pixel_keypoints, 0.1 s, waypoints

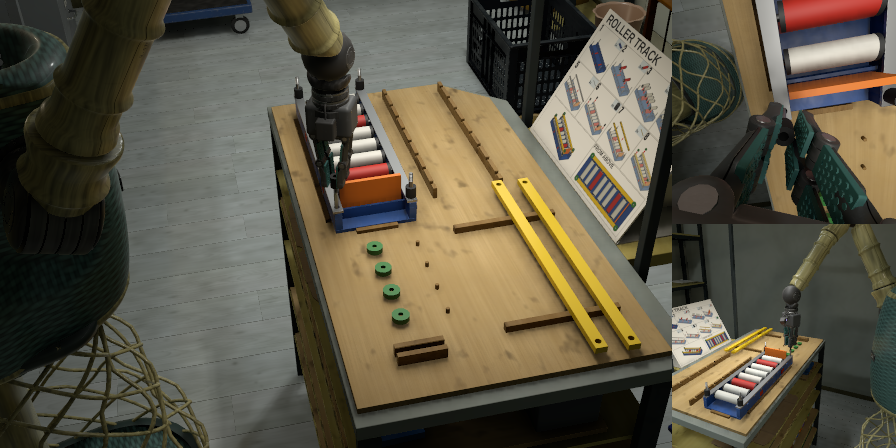R -1 -93 1553, 5 81 59, 97 11 -23, 15. Base. Camera 989, -5 -80 -60

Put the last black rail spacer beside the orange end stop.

R495342503493428502503429505 B500500500
